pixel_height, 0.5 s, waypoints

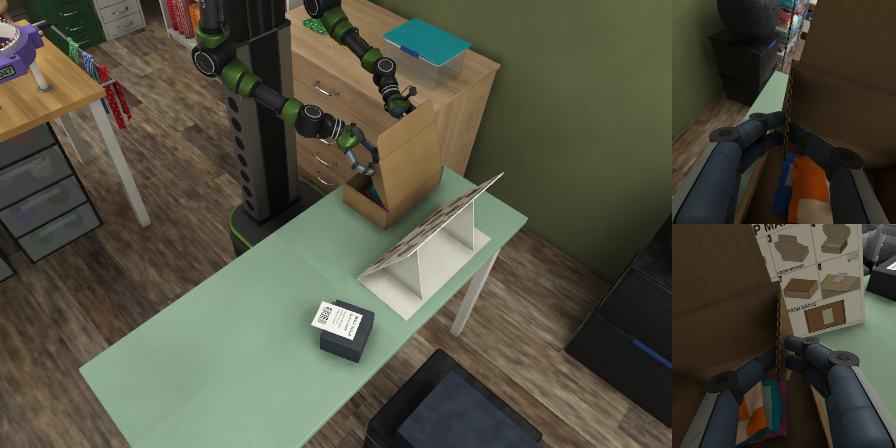R 134 1009 1063, 61 48 -63, -77 16 -62, 0, tips 0 -9 146, 12 8 147, -12 7 147. L 305 1008 1241, 72 49 -49, -51 -11 -85, 0, tips 0 9 145, 12 -7 147, -12 -7 145. Base. Camera 1204, 2 77 64, 100 -2 0

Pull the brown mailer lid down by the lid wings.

R367169178488499488500t500505497i500494498m500495498 L417132179488501488500t500496498i500507498m500504499 B500500500
